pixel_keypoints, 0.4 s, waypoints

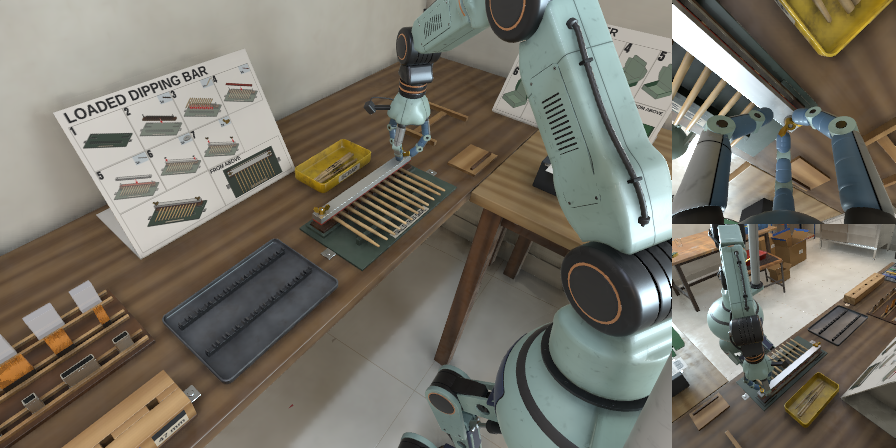R 162 -177 1041, -2 73 68, 46 -60 65, 26, tips 0 -23 147, 17 10 146, -19 10 147. Base. Camera 634, 2 -73 -68

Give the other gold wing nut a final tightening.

R575322499571399495566380504t500498500i498518499m496490497 B500500500
